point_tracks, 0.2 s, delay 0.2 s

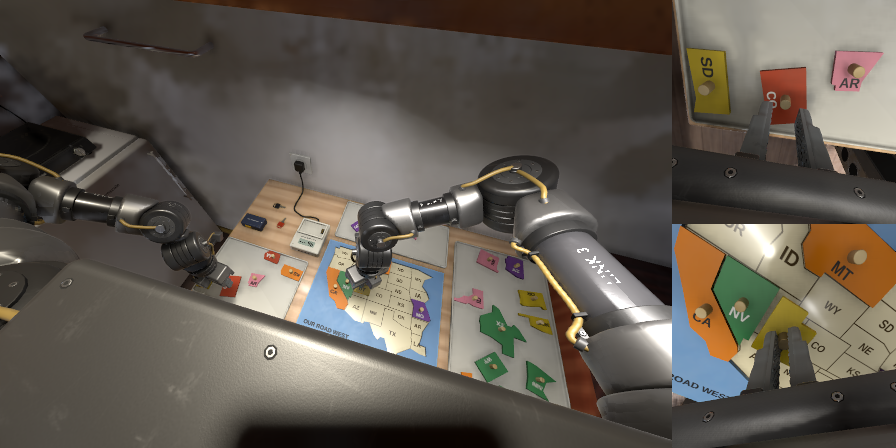R 85 178 682, 0 55 84, 89 -38 25, 10. L -343 176 688, 0 55 83, 93 31 -20, 24. Base. Camera 727, 0 -56 -83
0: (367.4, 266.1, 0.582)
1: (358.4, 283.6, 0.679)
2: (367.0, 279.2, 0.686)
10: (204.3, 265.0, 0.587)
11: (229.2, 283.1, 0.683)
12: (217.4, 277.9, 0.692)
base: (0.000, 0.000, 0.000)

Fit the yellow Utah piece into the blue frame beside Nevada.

0: (366.6, 268.6, 0.594)
1: (359.4, 284.8, 0.691)
2: (365.0, 281.9, 0.696)
10: (207.6, 266.4, 0.599)
11: (231.6, 284.0, 0.694)
12: (219.9, 278.8, 0.703)
